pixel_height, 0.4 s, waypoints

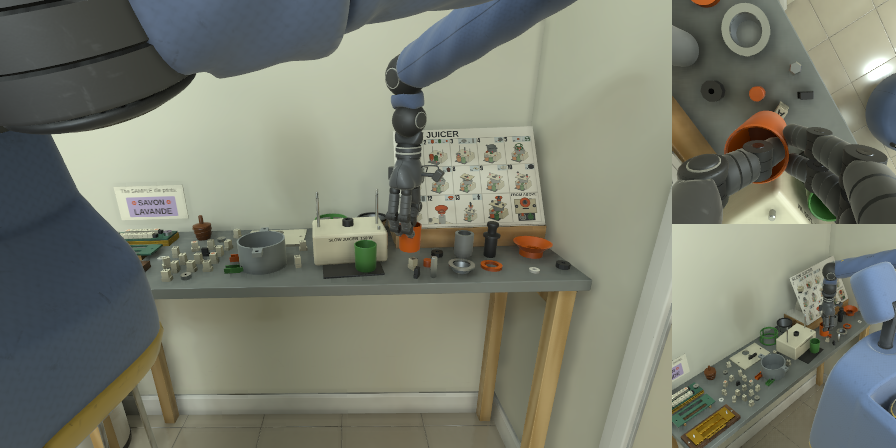R 166 314 845, 1 100 1, -60 1 -80, 0, tips 0 -9 176, 15 8 178, -15 10 178. Base. Camera 426, -1 33 94, 100 4 0

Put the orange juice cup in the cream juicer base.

R393235126500517501501t500513493i500490495m500489495 B500500500
